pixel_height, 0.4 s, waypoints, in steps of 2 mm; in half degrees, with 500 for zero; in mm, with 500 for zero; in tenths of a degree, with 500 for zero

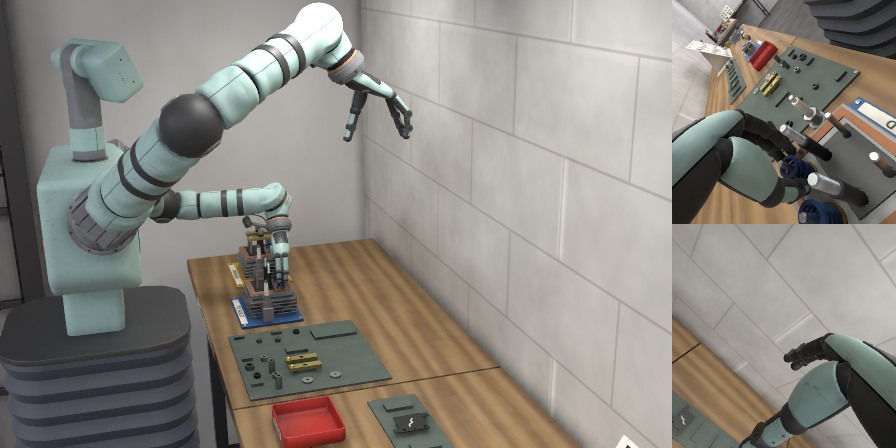R 61 292 1413, 0 100 0, 97 0 24, 81, tips 13 -10 103, 18 89 104, 3 90 105. L -164 777 2004, 0 100 0, -26 0 96, 25, tips 13 -20 105, 20 -58 105, 5 -58 105. Base. Camera 1756, -1 30 95, 100 3 0

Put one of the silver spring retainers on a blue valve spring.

R375133732500500500500 L279273494500501500504t500502500i500498500m500498500 B499500500
